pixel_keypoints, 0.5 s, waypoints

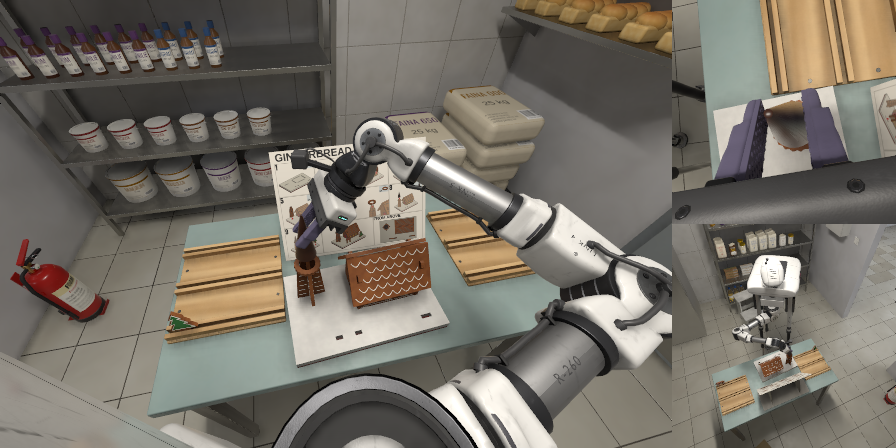R -66 21 522, -59 65 48, -25 -71 66, 27. Base. Head 19 47. Camera 639, 0 -68 -73

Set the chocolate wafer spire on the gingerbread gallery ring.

R501460527467537528464513519 B500500500
